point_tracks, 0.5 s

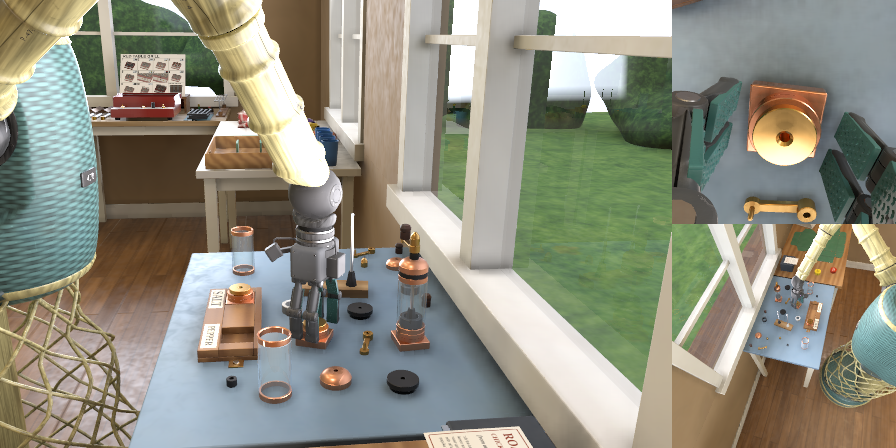R -36 169 1044, -1 96 29, 41 -26 87, 69. Base. Camera 1310, 1 -95 -30
0: (314.1, 255.6, 1.009)
1: (302.1, 332.0, 1.005)
2: (325.1, 311.0, 1.083)
base: (0.000, 0.000, 0.000)

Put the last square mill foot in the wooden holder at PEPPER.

0: (313.8, 255.3, 1.010)
1: (307.2, 326.9, 1.023)
2: (320.2, 315.0, 1.067)
base: (0.000, 0.000, 0.001)
